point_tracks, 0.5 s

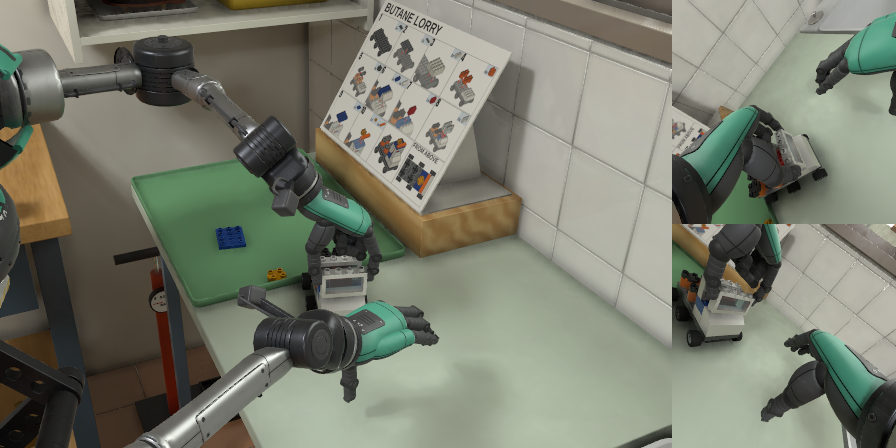R 57 174 932, 20 64 74, 68 -63 36, 96, tips 15 -12 123, 21 106 124, 4 106 125, -13 107 122, -28 104 102. L 11 72 1024, -2 85 52, -99 4 -12, 38, tips 16 -12 124, 13 -83 125, 7 -45 63, -10 -43 56, -22 -42 51. Base. Camera 674, 1 -87 -49
0: (363.0, 306.2, 0.844)
1: (348.9, 391.5, 0.911)
2: (408.9, 327.8, 0.953)
3: (0.015, -0.012, 0.123)
4: (0.021, 0.106, 0.124)
5: (0.004, 0.106, 0.125)
6: (-0.013, 0.107, 0.122)
7: (-0.028, 0.104, 0.102)
10: (345.3, 199.6, 0.962)
11: (322.1, 275.1, 1.021)
12: (362.8, 273.0, 1.027)
13: (0.016, -0.012, 0.124)
14: (0.013, -0.083, 0.125)
15: (0.007, -0.045, 0.063)
16: (-0.010, -0.043, 0.056)
17: (-0.022, -0.042, 0.051)
base: (0.000, 0.000, 0.000)

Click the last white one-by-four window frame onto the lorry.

0: (363.0, 306.3, 0.844)
1: (348.8, 391.5, 0.911)
2: (408.8, 327.8, 0.954)
10: (343.2, 198.3, 0.968)
11: (325.5, 272.8, 1.029)
12: (355.7, 272.0, 1.032)
13: (0.016, -0.047, 0.116)
14: (0.018, -0.049, 0.118)
17: (-0.021, -0.041, 0.052)
